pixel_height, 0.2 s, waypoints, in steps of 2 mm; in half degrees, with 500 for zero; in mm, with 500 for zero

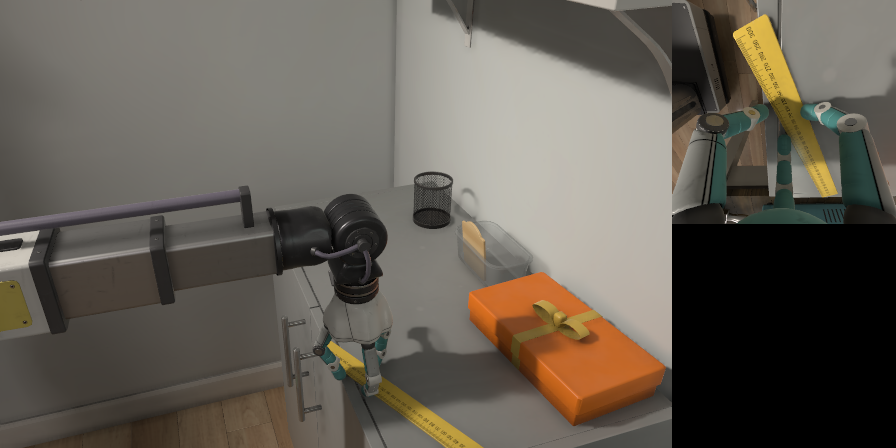R 15 615 659, 2 100 2, 98 -1 -20, 42, tips 0 -29 146, 26 15 147, -24 14 147. Camera 1430, -2 48 88, 100 3 0

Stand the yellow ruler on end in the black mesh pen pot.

R351380407499488501501t500500500i499499500m498500501
